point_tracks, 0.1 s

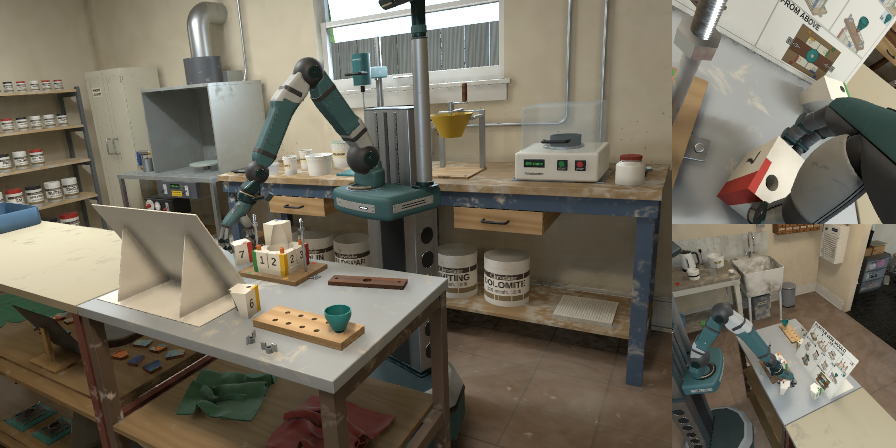R -304 67 1664, 17 93 34, -86 31 -41, 55, tips 16 12 124, 24 82 126, 6 82 125. Base. Camera 1346, -8 -96 -26
0: (230.6, 208.8, 1.624)
1: (250.5, 240.2, 1.680)
2: (228.6, 247.9, 1.649)
3: (0.016, 0.012, 0.124)
4: (0.024, 0.082, 0.126)
5: (0.006, 0.082, 0.125)
base: (0.000, 0.000, 0.000)

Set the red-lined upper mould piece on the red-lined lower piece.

0: (230.6, 208.8, 1.624)
1: (248.1, 241.1, 1.676)
2: (231.1, 247.1, 1.652)
3: (0.016, 0.032, 0.121)
4: (0.023, 0.072, 0.124)
5: (0.007, 0.072, 0.123)
